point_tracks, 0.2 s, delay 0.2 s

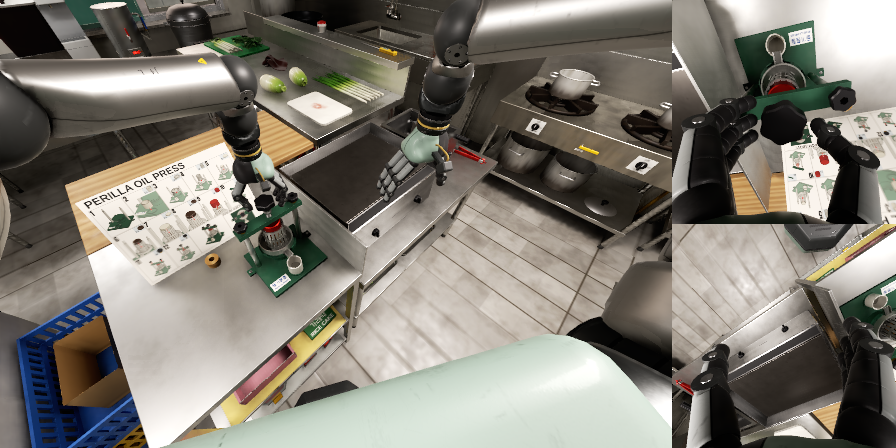R 184 -93 583, 0 63 78, -97 18 -15, 126, tips 0 -75 145, 23 74 147, 0 74 147, -23 74 147. L -194 -61 651, 0 64 77, -89 35 -29, 62, tips 0 41 145, 23 -39 147, 0 -39 147, -23 -39 147. Base. Camera 727, 0 -63 -78
0: (426.3, 139.1, 0.490)
1: (439.3, 179.3, 0.594)
2: (382.9, 189.0, 0.572)
3: (0.000, -0.075, 0.145)
4: (0.023, 0.074, 0.147)
5: (0.000, 0.074, 0.147)
6: (-0.023, 0.074, 0.147)
10: (250.9, 163.0, 0.559)
11: (247.4, 205.1, 0.639)
12: (277.4, 195.3, 0.663)
13: (0.000, 0.041, 0.145)
14: (0.023, -0.039, 0.147)
15: (0.000, -0.039, 0.147)
16: (-0.023, -0.039, 0.147)
base: (0.000, 0.000, 0.000)

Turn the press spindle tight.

0: (426.1, 139.1, 0.490)
1: (439.2, 179.3, 0.594)
2: (382.8, 189.0, 0.572)
10: (251.0, 162.8, 0.559)
11: (257.7, 209.1, 0.630)
12: (267.4, 191.5, 0.672)
13: (0.000, 0.032, 0.145)
14: (0.023, -0.030, 0.147)
15: (0.000, -0.030, 0.147)
16: (-0.023, -0.029, 0.147)
